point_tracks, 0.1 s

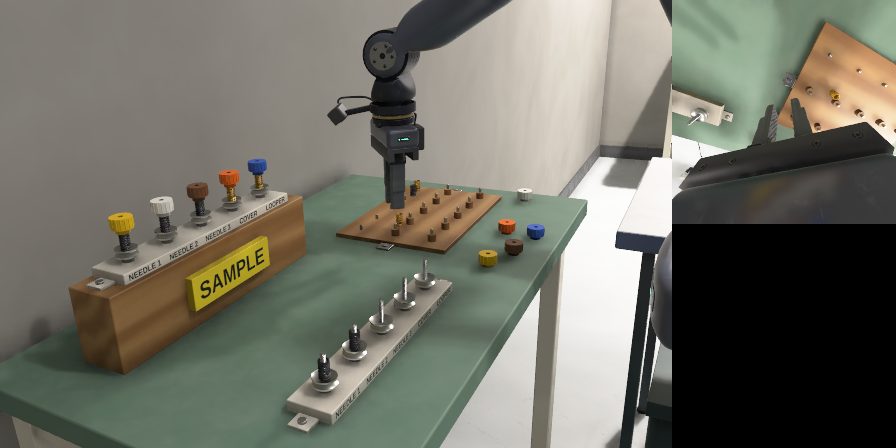R 93 -41 1024, 5 94 34, -18 -33 93, 22. Base. Camera 410, -5 -94 -35
0: (392.2, 121.9, 0.983)
1: (397.4, 201.1, 1.004)
2: (390.3, 193.3, 1.044)
base: (0.000, 0.000, 0.000)

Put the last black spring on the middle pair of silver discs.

0: (396.6, 118.2, 1.032)
1: (402.2, 193.5, 1.055)
2: (393.9, 186.2, 1.094)
